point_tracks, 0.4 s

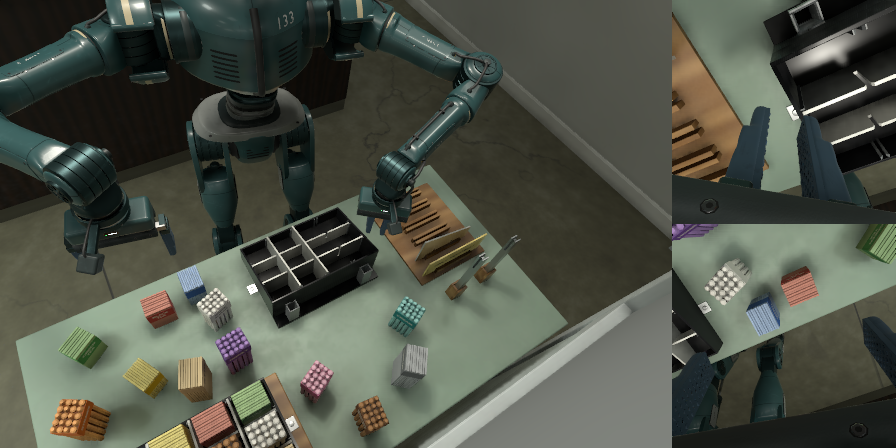R -335 52 683, -10 54 83, -94 21 -26, 110. L 94 10 979, -11 54 83, -99 -16 -2, 22. Base. Camera 957, 10 -54 -83
0: (105.9, 213.6, 0.583)
1: (173.1, 245.4, 0.700)
2: (88.8, 263.8, 0.667)
10: (385.5, 197.1, 0.879)
11: (366.1, 225.9, 0.979)
12: (383.7, 228.8, 0.980)
base: (0.000, 0.000, 0.000)

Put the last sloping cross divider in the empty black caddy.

0: (106.0, 213.6, 0.583)
1: (173.1, 245.4, 0.700)
2: (88.9, 263.7, 0.667)
10: (416.7, 196.0, 0.896)
11: (395.2, 222.3, 1.000)
12: (411.4, 229.5, 0.993)
